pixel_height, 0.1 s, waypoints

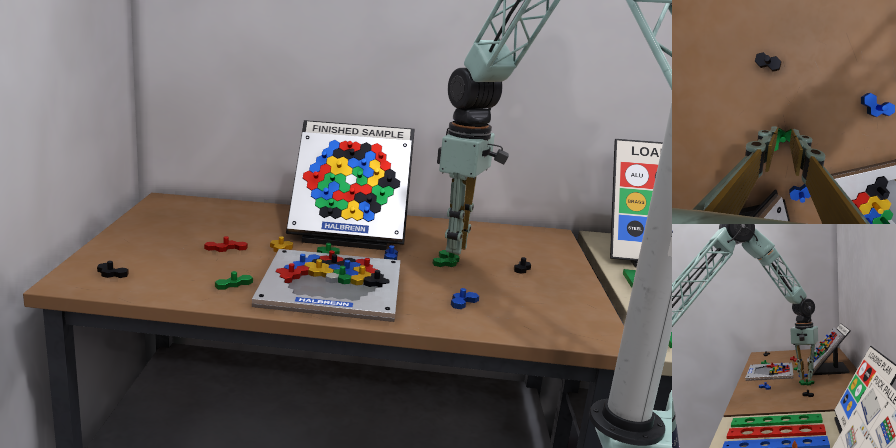R 300 555 1484, 0 100 -1, -47 -1 -88, 26. Base. Camera 609, 2 34 94, 100 -5 0

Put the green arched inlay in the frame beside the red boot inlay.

R455244043501499500500 B500500500
